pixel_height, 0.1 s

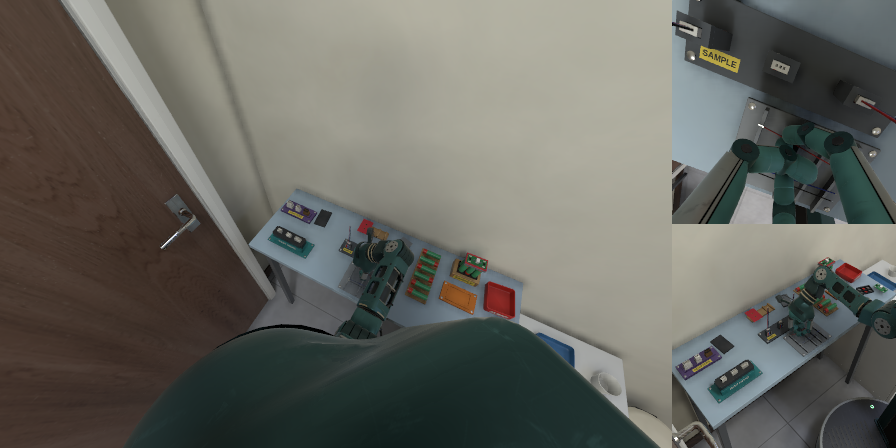R 93 806 366, -8 99 6, 79 10 -60, 9, tips 0 22 118, 6 4 150, -7 4 150. Base. Head -35 55. Camera 824, 0 82 57, 100 0 0

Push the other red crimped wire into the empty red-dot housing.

R361269018500500500491t500500499i494497497m503498498 B500500500
